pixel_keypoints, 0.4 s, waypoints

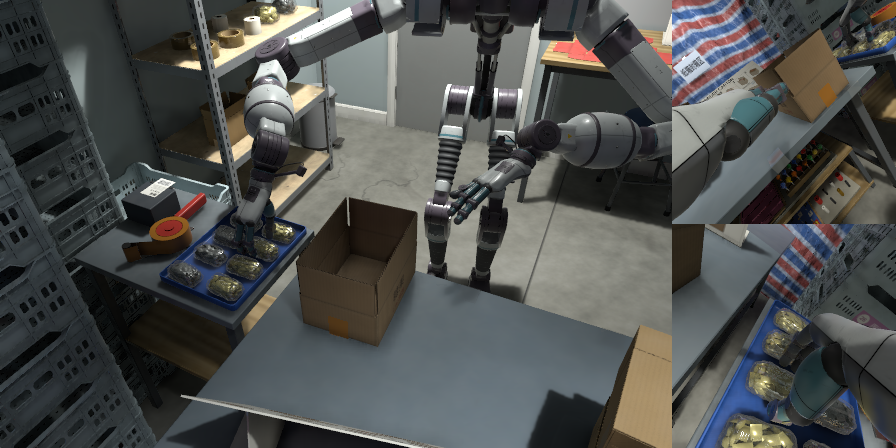R -205 48 1367, 5 79 62, -54 54 -64, 57, tips 22 19 153, 30 96 155, 6 97 154. L 372 -12 1302, -19 91 38, 74 -12 66, 35, tips 72 -128 92, 38 -177 120, 6 -189 126. Base. Camera 913, -5 -79 -62

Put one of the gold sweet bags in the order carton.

R418476505432520500418538509t500510500i500493500m500489500 L656426500648490498638493502t500500500i500500500m500500500 B500500500
